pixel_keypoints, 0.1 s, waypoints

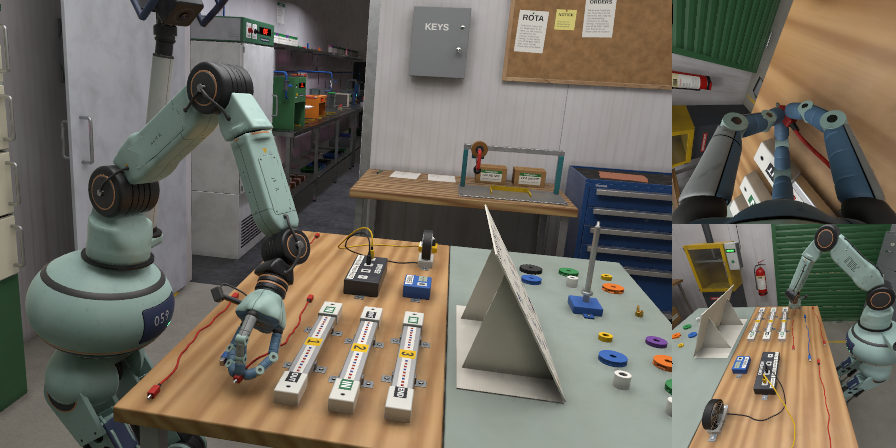R -165 256 1065, -26 82 -51, 18 56 81, 5, tips 0 -8 144, 12 3 145, -11 3 145. Base. Camera 561, 5 -97 -25

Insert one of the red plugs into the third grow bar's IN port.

R433581488410672499415676496t500509495i480493489m519493489 B500500500
